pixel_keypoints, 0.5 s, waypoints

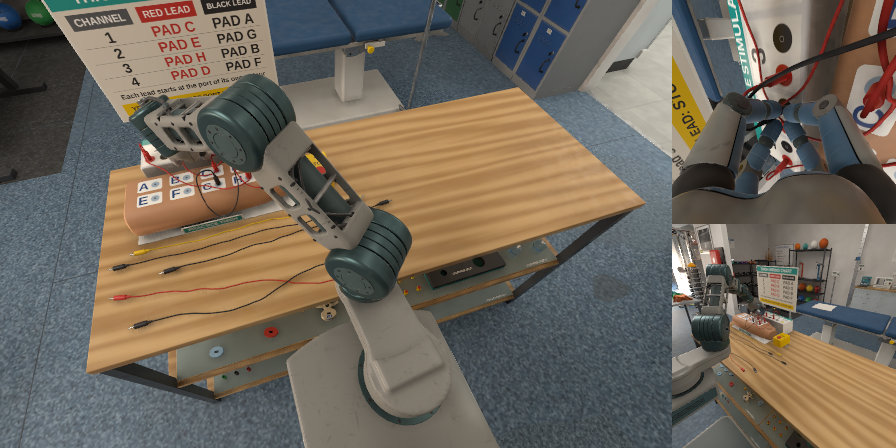R -387 -205 842, -24 -5 97, -54 84 -9, 11, tips 0 -17 157, 12 0 155, 0 13 155, -16 0 156. Base. Head -18 56. Camera 1526, 0 -56 -83

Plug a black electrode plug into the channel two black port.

R348372503360381502356390503t500503498i499500500r505500498 B500500500 E501500
